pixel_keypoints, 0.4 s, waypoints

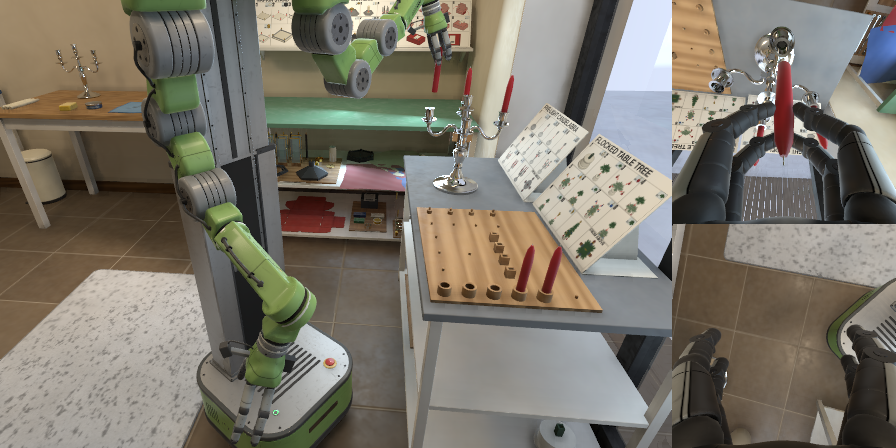R -175 357 801, -37 86 35, -14 -42 90, 126, tips 18 -74 147, 18 74 147, -18 74 147, -18 -74 147. L 370 -576 1402, 36 81 47, -1 -50 86, 16, tips 19 15 147, 18 -16 147, -18 -10 145, -18 10 145. Base. Camera 1379, -1 -87 -49

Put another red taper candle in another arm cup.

R431695504411810503415722503t500500500i500500500m500500500r500500500 L596200507605253502606254511t500494498i500508497m500501500r500499500 B502486500
